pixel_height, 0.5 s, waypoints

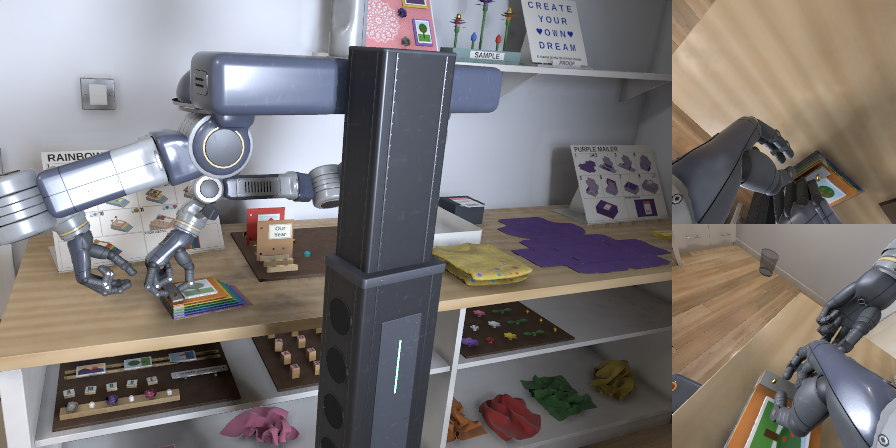R -310 516 1060, 19 97 -13, -85 10 -52, 9, tips 18 29 107, 18 62 108, 7 44 65, -10 42 58, -21 41 53. L -407 483 1066, 83 46 33, 39 -88 26, 10, tips 15 -34 124, 23 -59 126, 6 -60 126, -10 -40 66, -21 -39 60. Base. Camera 556, 2 30 95, 100 -6 0

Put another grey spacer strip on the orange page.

R173288056499501501516t498487500i498515500m500499504r500500503l500499502 L126276073500500500501t500500501i500499500m500500500r500500500l500500500 B500500500
